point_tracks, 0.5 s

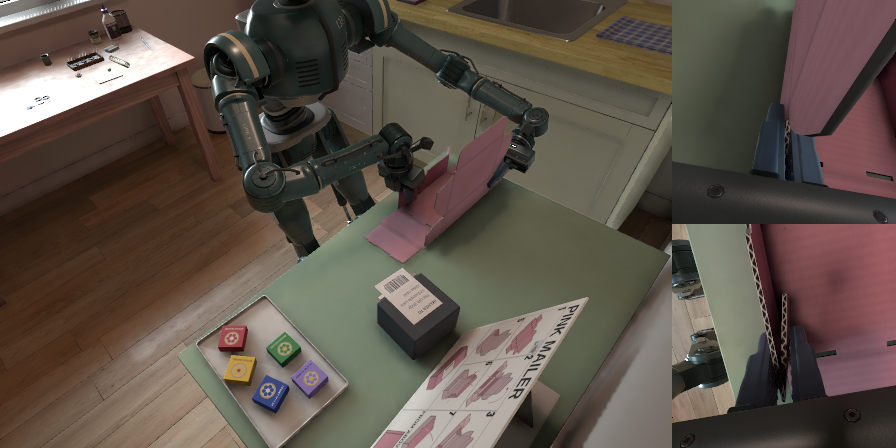R 182 -73 1106, 25 53 81, 71 47 -53, 11. L 399 -111 1110, -63 77 -11, -70 -50 51, 2. Base. Camera 783, -7 -70 -71
0: (398.9, 165.2, 1.010)
1: (400.2, 192.4, 1.115)
2: (409.7, 197.5, 1.098)
10: (515.1, 146.1, 1.123)
11: (484.4, 178.6, 1.115)
12: (492.0, 182.5, 1.104)
base: (0.000, 0.000, 0.000)

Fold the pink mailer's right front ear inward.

0: (399.4, 165.9, 1.007)
1: (397.8, 191.5, 1.118)
2: (413.3, 199.9, 1.091)
10: (514.6, 146.3, 1.123)
11: (484.3, 179.1, 1.115)
12: (491.1, 182.5, 1.105)
